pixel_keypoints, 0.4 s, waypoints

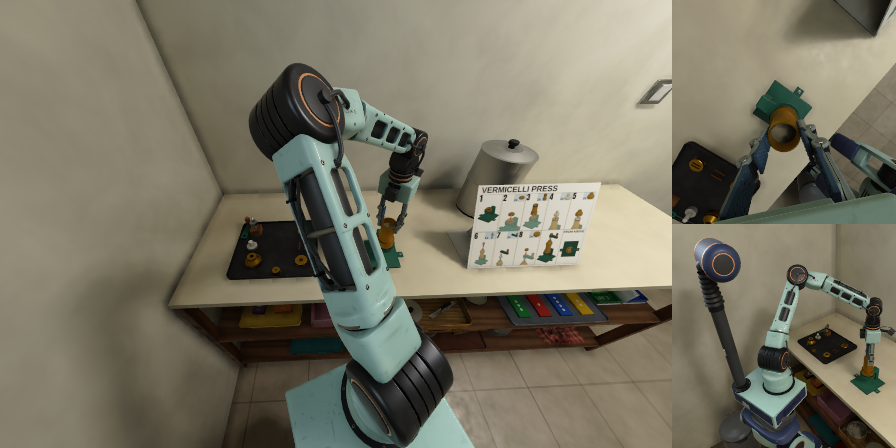R 176 -3 741, 0 70 71, 80 43 -42, 47. Base. Head -22 45. Camera 1498, 0 -71 -71

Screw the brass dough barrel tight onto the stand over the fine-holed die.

R559455502541490505563506496
